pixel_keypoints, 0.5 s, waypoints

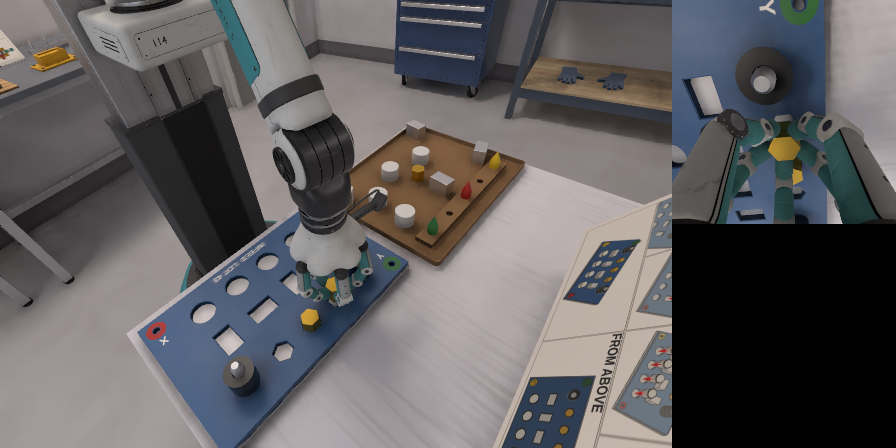R -2 97 545, 8 70 71, -25 71 -66, 22, tips 0 -20 145, 18 -5 145, 11 15 145, -11 15 145, -18 -6 146. Camera 513, -8 -70 -71

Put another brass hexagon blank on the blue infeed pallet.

R491517509500581499496602517t500523485i469508477m481475479r518476480l533508476
